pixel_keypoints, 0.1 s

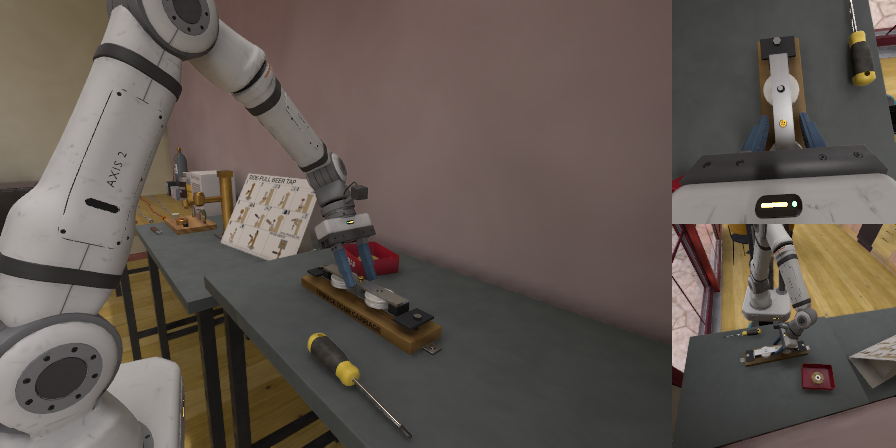R 48 104 643, 30 93 -19, -80 14 -58, 44. Camera 1170, 0 -97 -24

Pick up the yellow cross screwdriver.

R505489498535569498511580498
